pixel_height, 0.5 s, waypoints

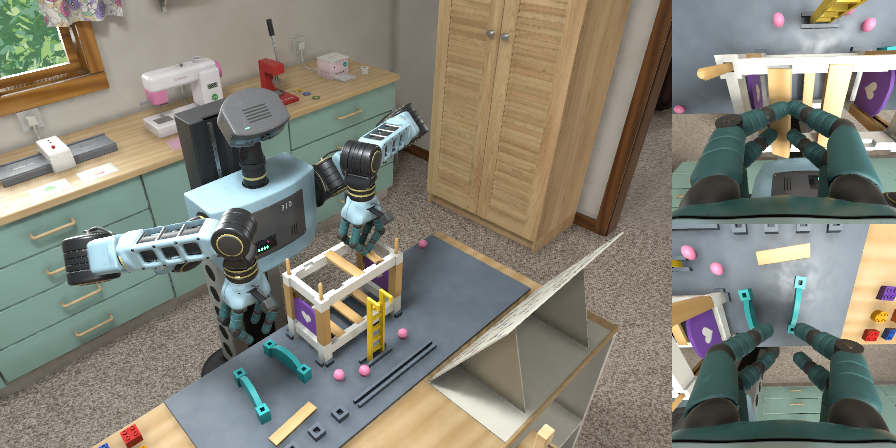R -191 722 710, -1 100 0, -76 -1 -65, 20, tips 19 -18 131, 19 18 131, -19 18 131, -19 -18 131. L 30 711 942, 0 100 0, -77 0 -63, 0, tips 19 10 128, 19 -2 125, -19 -15 130, -19 11 129. Base. Camera 923, -2 57 82, 100 4 0

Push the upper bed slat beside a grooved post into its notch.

R251326201500500500499t500500500i500501500m500500500r500499500 L363238228491483520500t500491496i500509495m500524488r500484493 B500500500
